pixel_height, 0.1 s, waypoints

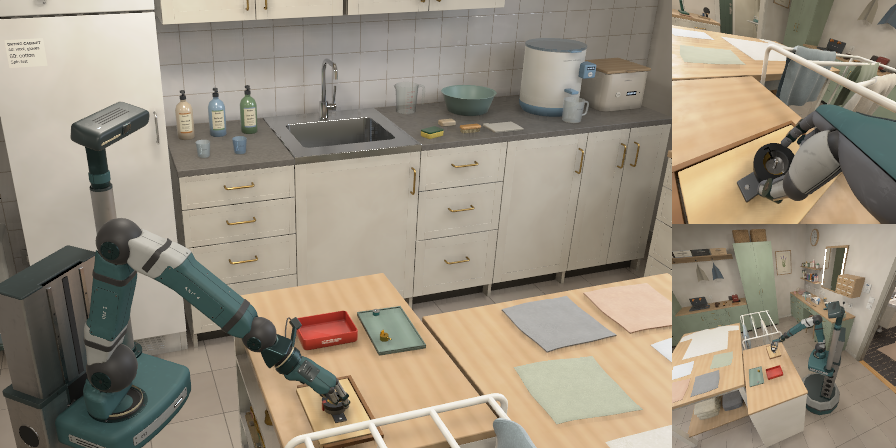R -2 1059 1325, 33 89 32, 75 -4 -66, 36, tips 15 11 125, 15 80 125, 6 44 66. Base. Camera 1104, 0 42 91, 100 0 0

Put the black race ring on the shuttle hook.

R333398045500500500506t500496500i500504500m500500500 B499500500
